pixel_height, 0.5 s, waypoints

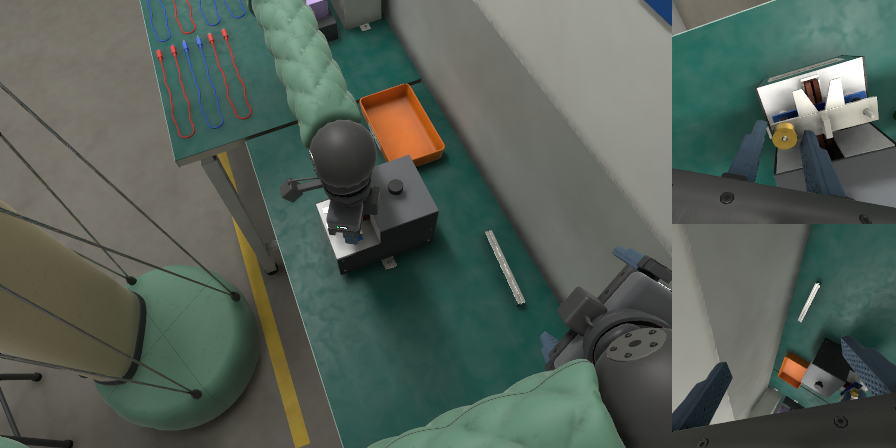R 223 507 159, 18 80 57, -58 56 -60, 110. L -38 706 365, 0 100 0, 18 0 98, 35. Base. Camera 836, -8 88 46, 100 10 0

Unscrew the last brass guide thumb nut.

R587300329499499499500 L352226131500630500500 B501501500
